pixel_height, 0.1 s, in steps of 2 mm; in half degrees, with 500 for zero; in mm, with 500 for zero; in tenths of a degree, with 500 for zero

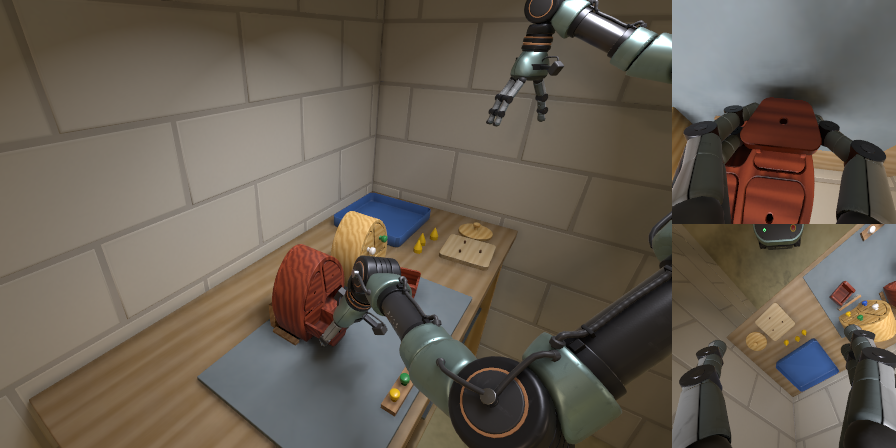R 454 170 888, 0 100 0, -95 0 -32, 126, tips 0 -75 146, 12 74 147, -12 74 147. L 4 593 591, -32 90 31, -59 7 -81, 52, tips 0 35 145, 12 -33 146, -12 -36 147. Base. Camera 1520, 1 47 88, 100 -1 0

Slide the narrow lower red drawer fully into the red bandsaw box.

R518116675500500500500 L332329463500500500485t500473492i500521495m500522495
